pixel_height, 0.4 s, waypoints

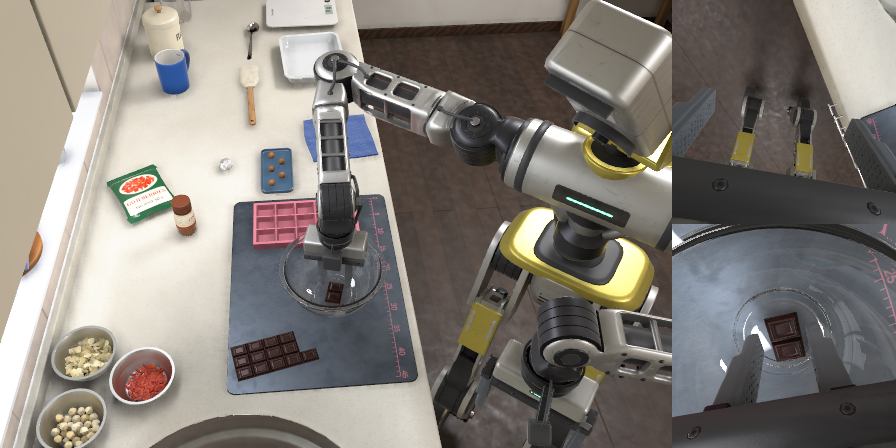R 1 967 753, 0 100 0, 98 0 -18, 37. L 250 783 375, 0 100 0, -83 0 56, 110. Base. Camera 1011, 0 73 68, 100 0 0

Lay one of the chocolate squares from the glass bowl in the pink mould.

R335283023500500500500 L524419228 B500500500
